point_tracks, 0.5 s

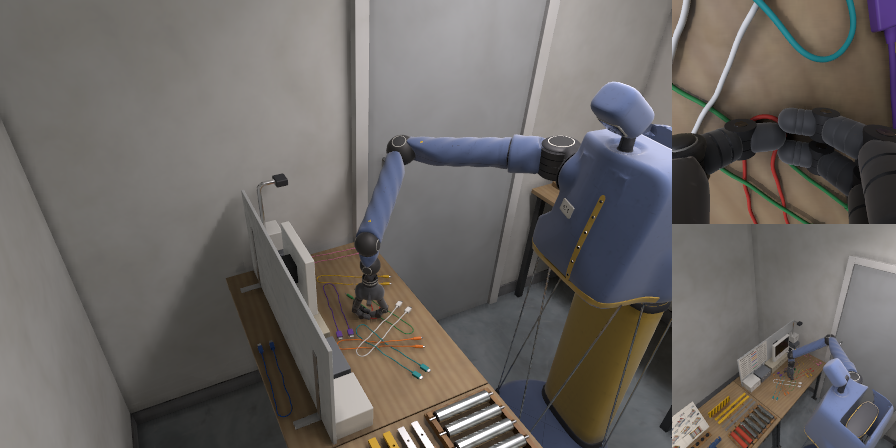R 133 366 1928, 3 82 58, -99 -7 14, 0, tips 0 -10 158, 15 5 159, -15 6 160. Base. Camera 1389, -3 -83 -56
0: (368.7, 292.8, 1.859)
1: (370.9, 315.2, 1.927)
2: (365.9, 314.7, 1.930)
3: (0.000, -0.010, 0.158)
4: (0.015, 0.005, 0.159)
5: (-0.015, 0.006, 0.160)
base: (0.000, 0.000, 0.000)

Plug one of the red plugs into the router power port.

0: (368.9, 292.0, 1.854)
1: (371.0, 314.5, 1.922)
2: (366.0, 314.0, 1.925)
3: (0.000, -0.003, 0.154)
4: (0.015, 0.001, 0.157)
5: (-0.015, 0.001, 0.157)
